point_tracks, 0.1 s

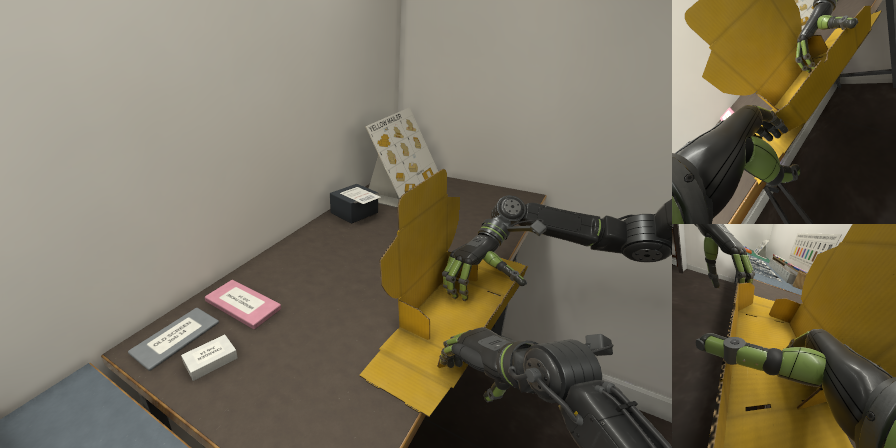R 308 160 925, -11 99 9, -88 -5 -46, 49, tips 115 9 67, 22 67 126, 4 80 126, -13 81 121, -34 57 109. L 239 258 685, -3 77 64, 36 61 -71, 55, tips 15 -12 124, 21 -82 125, 4 -81 125, -13 -82 122, -28 -85 109. Base. Camera 1396, -4 -88 -46
0: (476.1, 241.2, 0.914)
1: (479.7, 292.3, 0.941)
2: (457.8, 293.1, 0.909)
3: (0.115, 0.009, 0.067)
4: (0.022, 0.067, 0.126)
5: (0.004, 0.080, 0.126)
6: (-0.013, 0.081, 0.121)
7: (-0.034, 0.057, 0.109)
10: (495.7, 332.8, 0.608)
11: (489.2, 394.5, 0.658)
12: (462.3, 356.2, 0.711)
13: (0.015, -0.012, 0.124)
14: (0.021, -0.082, 0.125)
15: (0.004, -0.081, 0.125)
16: (-0.013, -0.082, 0.122)
17: (-0.028, -0.085, 0.109)
base: (0.000, 0.000, 0.000)

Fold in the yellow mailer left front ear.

0: (476.9, 245.9, 0.919)
1: (480.3, 296.6, 0.947)
2: (457.8, 297.4, 0.913)
3: (0.107, 0.007, 0.081)
4: (0.021, 0.067, 0.125)
5: (0.004, 0.080, 0.125)
6: (-0.013, 0.080, 0.121)
7: (-0.035, 0.056, 0.109)
10: (484.9, 319.4, 0.630)
11: (479.9, 380.6, 0.679)
12: (454.0, 344.4, 0.733)
13: (0.015, -0.011, 0.124)
16: (-0.013, -0.083, 0.122)
17: (-0.027, -0.085, 0.109)
